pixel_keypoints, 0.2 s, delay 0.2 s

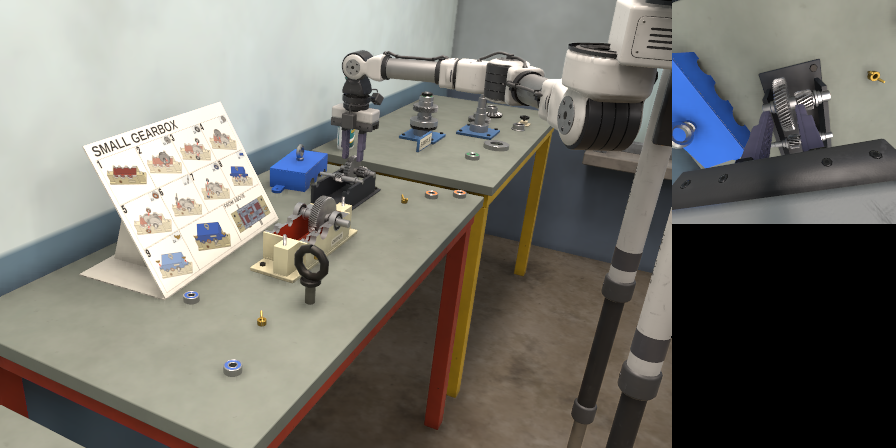R 43 -175 1613, -5 91 40, 88 23 -41, 30. Base. Camera 569, 5 -92 -40

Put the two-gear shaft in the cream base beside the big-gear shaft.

R519333503 B500500500
